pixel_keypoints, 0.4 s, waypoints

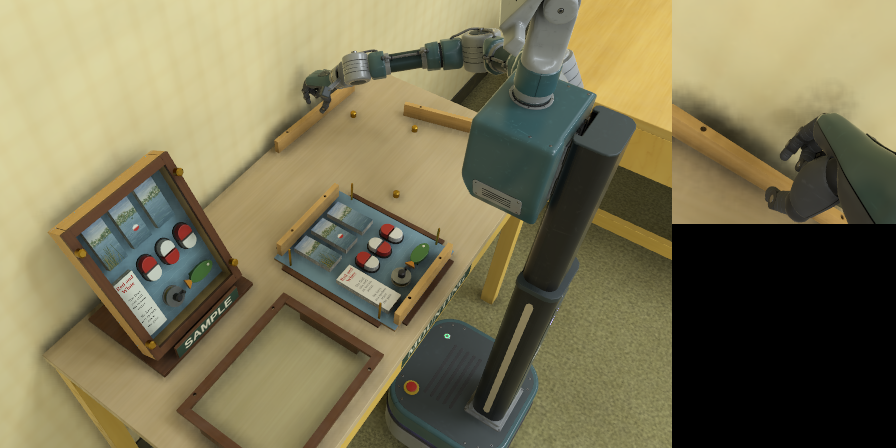R -59 -342 1883, -11 56 82, -78 -56 28, 21, tips 15 22 124, 15 71 125, 7 44 74, -10 40 66, -22 39 59. Base. Camera 1326, 0 -63 -77

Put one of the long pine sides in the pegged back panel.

R483271520484321520475313519t500500500i500500500m500500500r500500500l501500499
